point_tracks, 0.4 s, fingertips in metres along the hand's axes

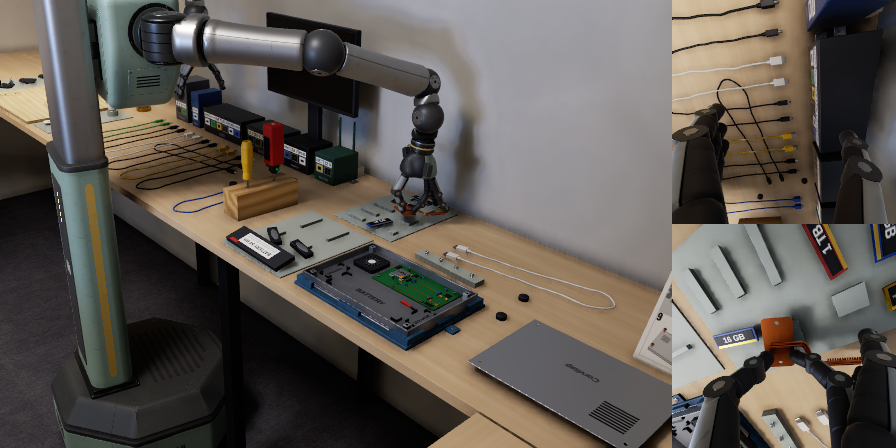R 188 -45 1760, -14 91 40, 93 -2 37, 17, tips 0 -21 145, 23 87 141, 0 14 147, -23 90 140. L -444 -447 2281, -2 90 43, 87 -20 46, 126, tips 0 76 145, 23 -74 147, 0 -74 147, -23 -74 147. Base. Camera 1532, 2 -91 -42
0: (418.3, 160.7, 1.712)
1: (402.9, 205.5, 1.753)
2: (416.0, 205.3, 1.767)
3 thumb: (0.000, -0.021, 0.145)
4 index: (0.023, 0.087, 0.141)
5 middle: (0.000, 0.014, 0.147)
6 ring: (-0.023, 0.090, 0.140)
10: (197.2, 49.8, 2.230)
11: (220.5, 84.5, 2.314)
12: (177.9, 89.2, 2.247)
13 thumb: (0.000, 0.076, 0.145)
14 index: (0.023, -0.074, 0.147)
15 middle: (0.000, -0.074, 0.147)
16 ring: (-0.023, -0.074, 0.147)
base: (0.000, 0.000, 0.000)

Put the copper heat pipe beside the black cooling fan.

0: (418.4, 157.9, 1.709)
1: (405.6, 202.8, 1.753)
2: (413.4, 202.7, 1.761)
3 thumb: (0.000, -0.015, 0.144)
5 middle: (0.000, 0.006, 0.144)
6 ring: (-0.023, 0.093, 0.137)
10: (197.3, 49.8, 2.230)
11: (220.6, 84.5, 2.314)
12: (177.9, 89.2, 2.248)
